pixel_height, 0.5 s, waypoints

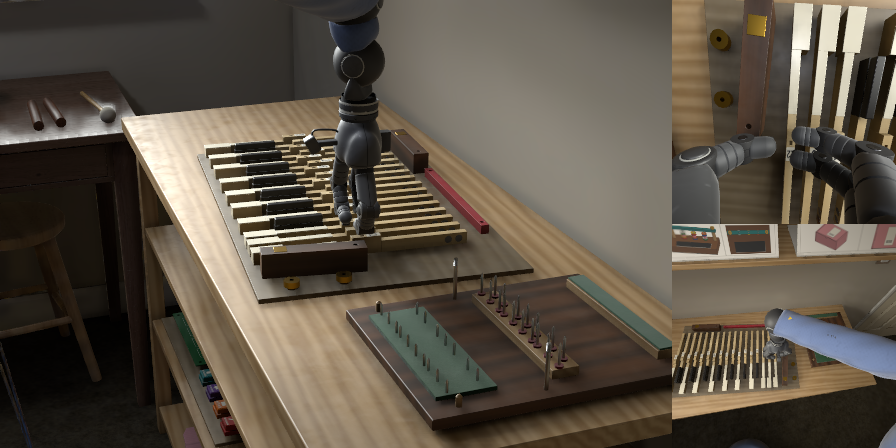R 28 655 1628, -1 100 0, -23 0 97, 16, tips 0 -21 158, 15 18 160, -15 18 160. Base. Camera 714, 0 37 93, 100 1 0

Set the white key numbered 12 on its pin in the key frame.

R368225053500499499497t500502500i500499501m500499501
